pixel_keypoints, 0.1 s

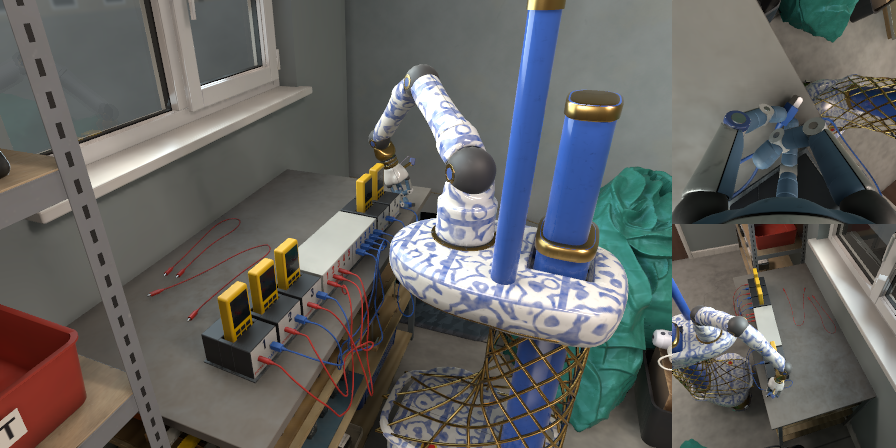R 252 -78 1678, 42 83 37, 6 38 -92, 13, tips 0 -5 142, -18 -10 95, -7 15 147. Base. Camera 1501, -4 -88 -47

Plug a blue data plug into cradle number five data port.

R557422500568463503570469497t500519487i500500500m510475489 B500500500
